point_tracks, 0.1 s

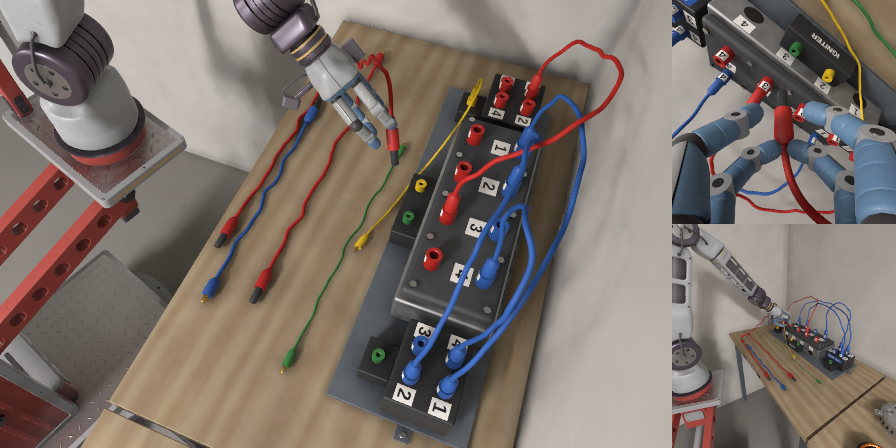R 69 -151 840, 65 65 40, -5 -48 88, 33, tips 18 -25 147, 18 24 147, -18 10 144, -18 -10 144. Base. Camera 852, 1 -53 -85
0: (329.6, 68.3, 0.792)
1: (381.3, 132.4, 0.817)
2: (377.1, 121.6, 0.863)
3: (0.018, -0.025, 0.147)
4: (0.018, 0.024, 0.147)
5: (-0.018, 0.010, 0.144)
6: (-0.018, -0.010, 0.144)
base: (0.000, 0.000, 0.000)

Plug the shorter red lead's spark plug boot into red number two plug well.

0: (351.9, 64.7, 0.791)
1: (401.4, 130.0, 0.819)
2: (400.2, 115.2, 0.862)
4: (0.018, 0.025, 0.146)
5: (-0.018, -0.008, 0.135)
6: (-0.018, 0.008, 0.135)
